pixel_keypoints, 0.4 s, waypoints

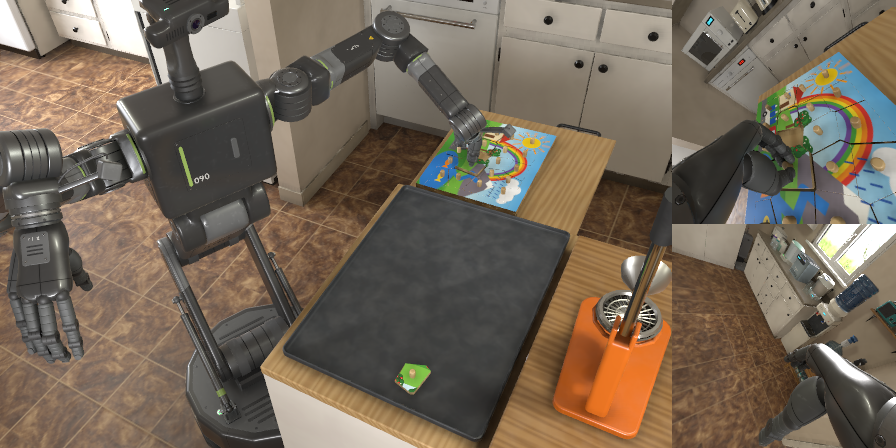R -346 125 851, 8 73 68, 14 67 -73, 96, tips 15 -12 123, 21 106 124, 4 106 125, -13 107 122, -28 104 102. L 376 -179 1742, 7 71 70, -26 69 -68, 5, tips 15 -35 124, 23 -53 125, 6 -56 125, -10 -42 58, -22 -42 52. Base. Camera 1102, -8 -73 -68

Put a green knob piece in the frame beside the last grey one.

R209544500251589500237688500 L637353502633408504634403500t500493498i499503499m500503499r500500500l500500500 B500500500
